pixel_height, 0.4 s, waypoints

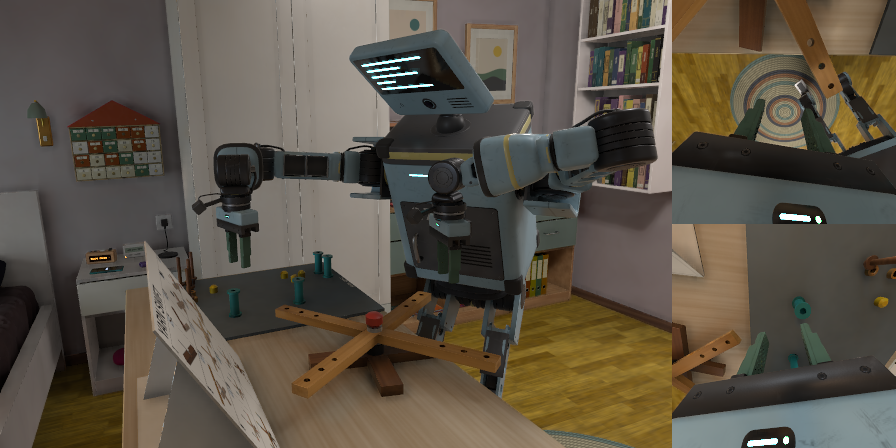R -234 325 1113, -2 100 1, -65 -2 76, 46. L 230 340 1020, 1 100 0, -16 0 99, 52. Base. Camera 482, -1 22 98, 100 3 0

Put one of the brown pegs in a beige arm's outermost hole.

R210253158501453499500 L427275122500435500500 B500500500
